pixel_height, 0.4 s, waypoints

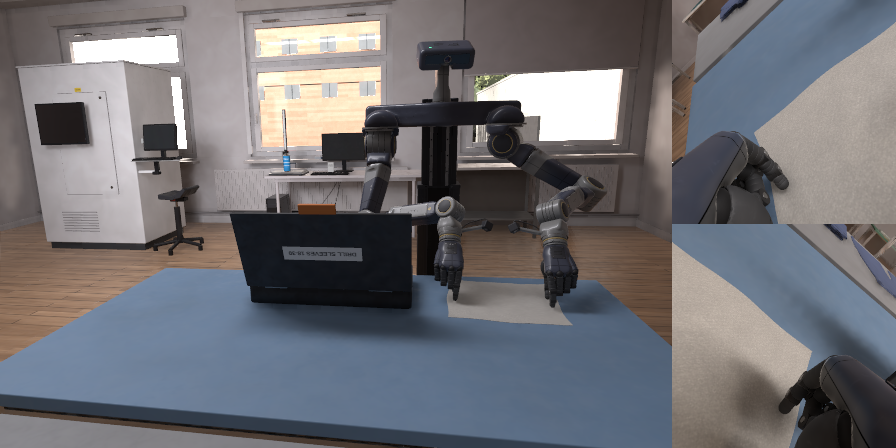R 314 455 1172, 1 100 0, -24 0 -97, 23, tips 15 21 124, 15 73 125, 6 44 74, -10 40 66, -21 39 59. L 546 455 1109, 0 100 -1, 24 1 97, 23, tips 15 -21 124, 15 -73 125, 6 -44 74, -10 -40 66, -21 -39 59. Base. Camera 470, -1 21 98, 100 3 0

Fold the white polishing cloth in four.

R454293010501501501493t500508499i500493499m500500499r500501499l500500499 L549299010502501500494t501494499i501507499m500500499r500500499l501500499 B500500500
